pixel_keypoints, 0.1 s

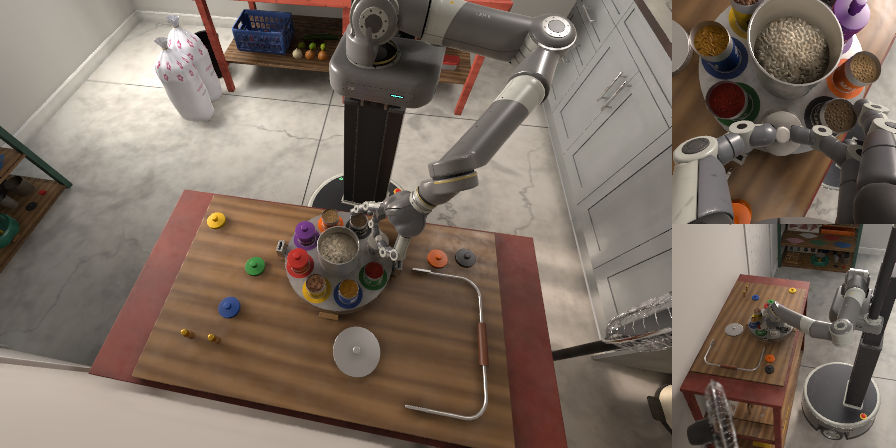R 108 43 812, -46 51 72, -30 -86 42, 14, tips 0 -21 154, 30 95 176, 0 16 158, -30 94 176. Base. Camera 834, -2 -50 -87

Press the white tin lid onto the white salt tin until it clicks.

R570480478544528478538507482t500498499i500500500m500501499r500500500 B500500500
